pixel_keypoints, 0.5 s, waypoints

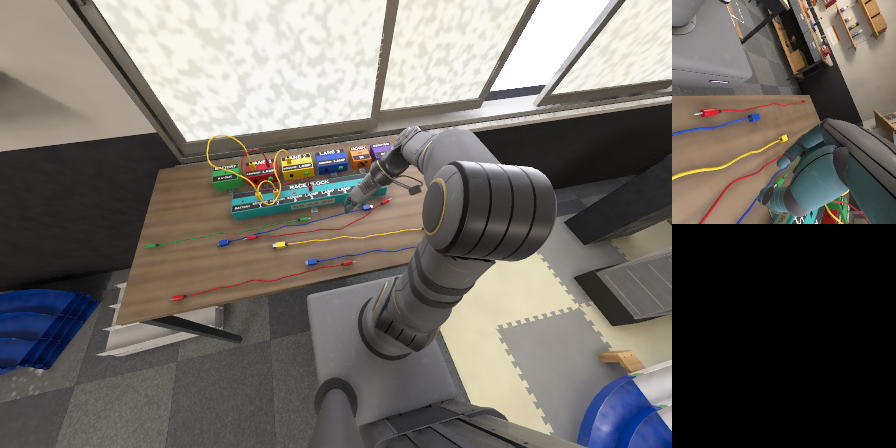R 50 -44 618, -18 37 91, -84 42 -34, 15, tips 13 20 105, 13 59 105, 6 36 62. Base. Camera 625, 0 -53 -85

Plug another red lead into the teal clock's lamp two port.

R532464512535502488530517477t500500500i500500500m500500500 B500500500
